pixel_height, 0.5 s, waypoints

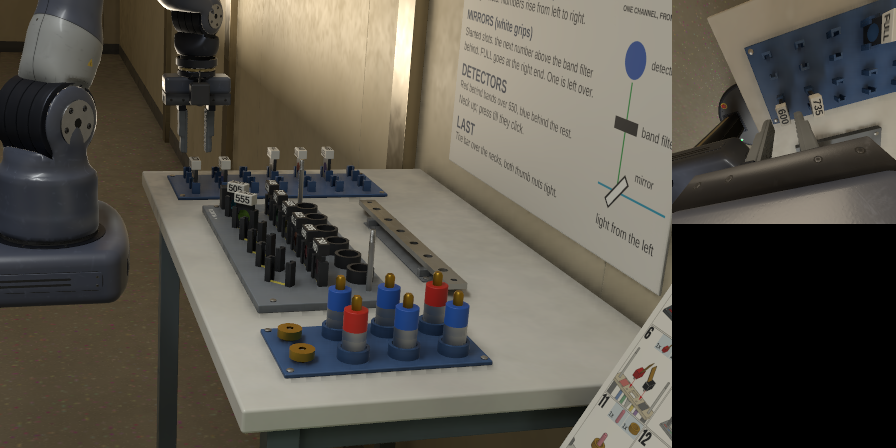R -217 415 1777, 1 100 0, 96 -1 28, 31. Base. Camera 505, 2 29 96, 100 -6 0

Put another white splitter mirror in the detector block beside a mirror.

R194162057500501501500 B500500500
